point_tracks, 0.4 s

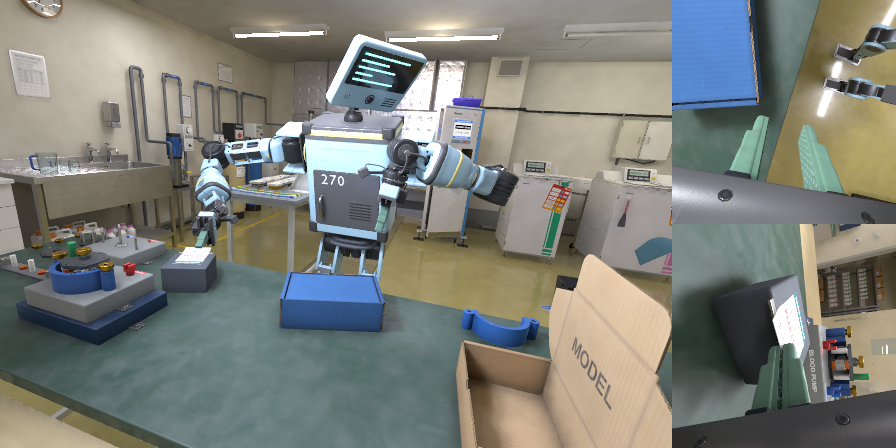R -427 71 1007, 8 55 -83, 9 -83 -55, 1. L 124 4 896, -23 93 30, 26 -24 94, 30. Base. Camera 449, 6 -96 -27
0: (208.2, 224.2, 1.107)
1: (199.1, 248.1, 1.013)
2: (198.2, 242.9, 1.002)
10: (391.6, 183.1, 0.860)
11: (380.6, 222.4, 0.920)
12: (378.2, 226.8, 0.873)
base: (0.000, 0.000, 0.000)

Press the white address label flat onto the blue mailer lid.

0: (208.3, 218.6, 1.106)
1: (199.3, 242.1, 1.013)
2: (198.3, 237.0, 1.002)
10: (391.5, 183.3, 0.859)
11: (380.5, 222.7, 0.919)
12: (378.1, 227.1, 0.872)
